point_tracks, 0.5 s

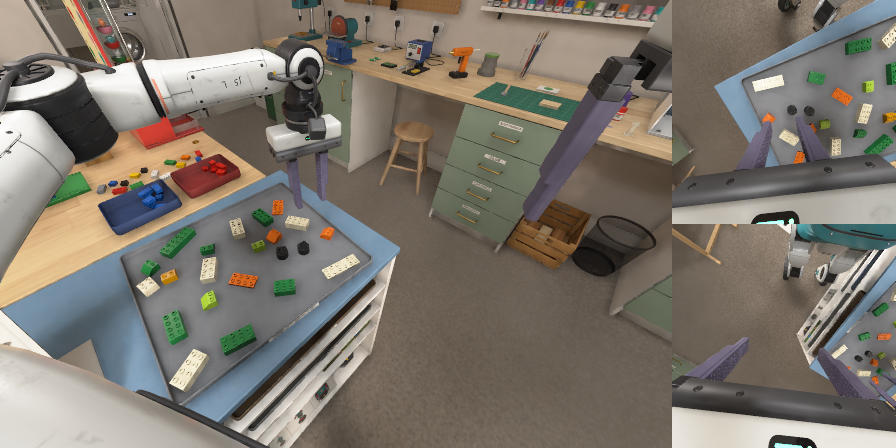R 269 -3 257, 0 71 71, -94 -24 24, 128. L -57 -58 589, 0 71 70, -88 33 -34, 45. Base. Head 20 45. Camera 1368, 0 -71 -71
0: (754.2, 86.6, 0.171)
1: (714.3, 240.0, 0.239)
2: (529.3, 203.0, 0.274)
10: (305.0, 147.0, 0.505)
11: (295.4, 201.2, 0.578)
12: (322.3, 192.4, 0.600)
base: (0.000, 0.000, 0.000)
head: (0.348, 0.787)

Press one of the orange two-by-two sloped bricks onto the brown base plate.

0: (754.2, 86.8, 0.172)
1: (714.3, 240.1, 0.239)
2: (529.3, 203.0, 0.274)
10: (316.2, 169.8, 0.581)
11: (309.7, 217.6, 0.648)
12: (327.3, 204.1, 0.683)
head: (0.345, 0.786)
